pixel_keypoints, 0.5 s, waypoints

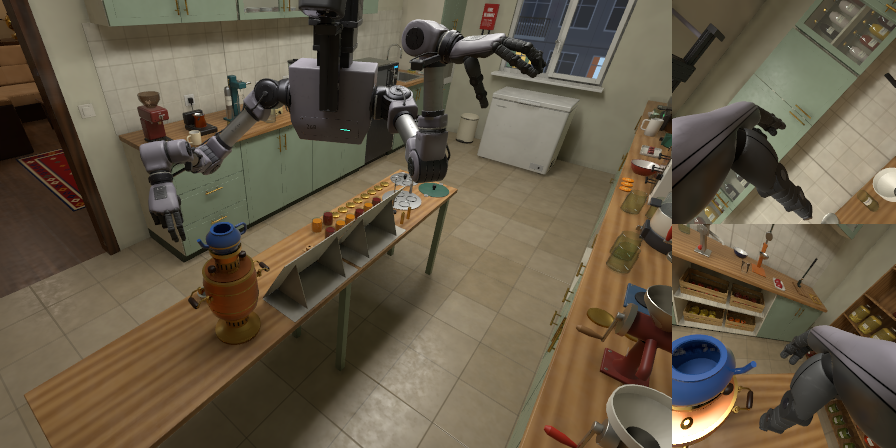R -465 13 1078, 6 82 56, 31 52 -79, 82, tips 15 -2 124, 25 95 126, 5 95 126, -11 40 66, -27 38 59. L 344 -274 726, 59 80 8, -45 24 86, 96, tips 15 12 123, 26 -105 124, 5 -106 125, -16 -106 122, -40 -102 103. Base. Camera 1117, 4 -83 -55

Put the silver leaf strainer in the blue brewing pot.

R332517618343545610342576614t500500500i500500500m500499500r500500500l500500499 L636220500 B500500500
